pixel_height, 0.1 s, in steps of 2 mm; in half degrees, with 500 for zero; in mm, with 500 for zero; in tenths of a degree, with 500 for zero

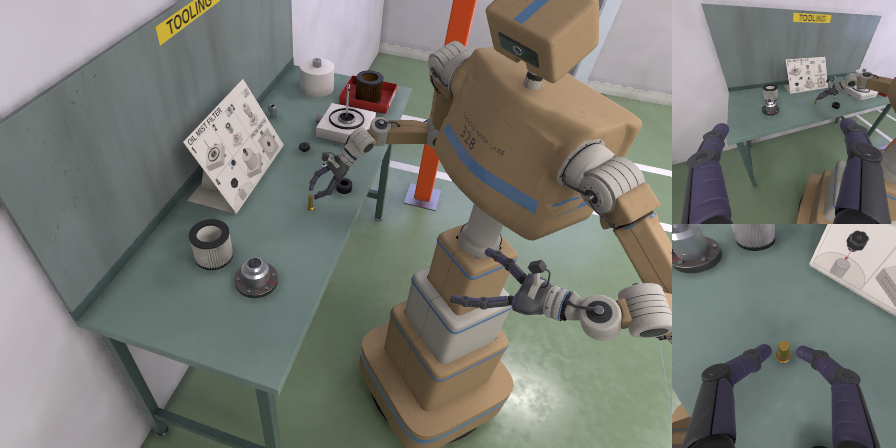R -35 1106 1247, -65 71 -27, -38 0 92, 28, tips 0 -23 146, 0 22 146. L 310 772 624, -75 28 60, 61 -6 79, 126, tips 0 75 146, 0 -74 147. Base. Camera 2032, 2 71 70, 100 -3 0

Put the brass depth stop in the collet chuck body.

R311193458500500500500t500500500i500500500 L474275630500500500500 B500500500
